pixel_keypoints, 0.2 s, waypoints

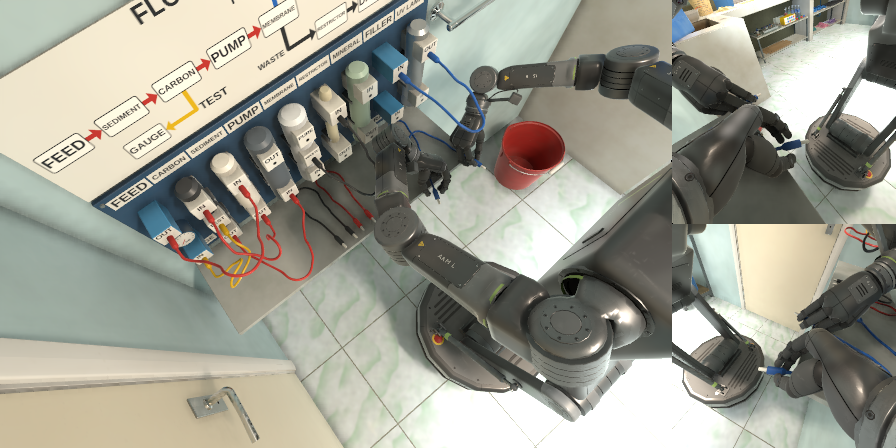R 408 -189 1071, 40 61 68, -71 68 -18, 8, tips 15 35 124, 24 56 125, 7 58 125, -11 43 56, -22 42 51. L 284 -97 1049, 23 71 67, -95 32 -1, 24, tips 15 -28 124, 24 -66 125, 6 -66 126, -10 -40 65, -22 -40 57. Base. Camera 972, -11 -36 -92

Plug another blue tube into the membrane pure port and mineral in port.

R630355500638399499634406501t501510497i498493497m500495498r500500500l500500500 L594397500591451500603446500t500500500i500500500m500500500r500500501l501501502 B500500500
